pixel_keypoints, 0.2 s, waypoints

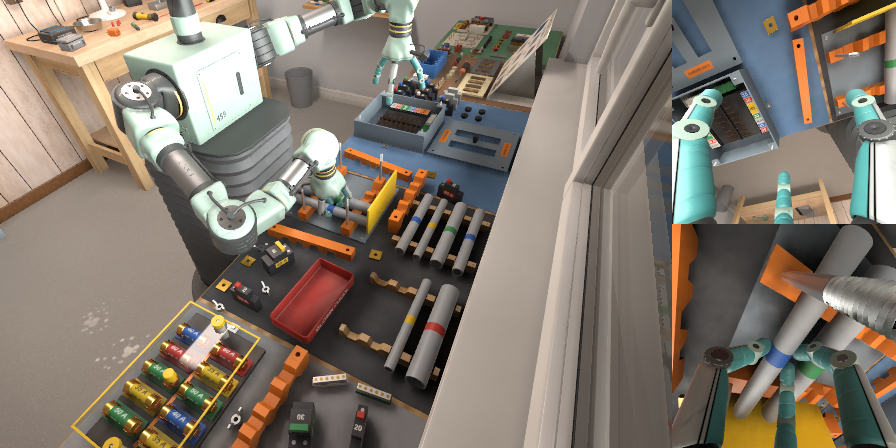R -9 -49 1045, 13 56 82, 46 -76 46, 24, tips 0 -25 147, 13 12 144, -12 12 143. L 179 -407 1087, 4 71 70, -32 67 -67, 142, tips 0 82 147, 71 -41 147, -71 -41 147. Base. Camera 1492, -4 -71 -70

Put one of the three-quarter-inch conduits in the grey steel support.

R490432500490487494501461505t500493499i515504503m484504503 L561234500 B500501500
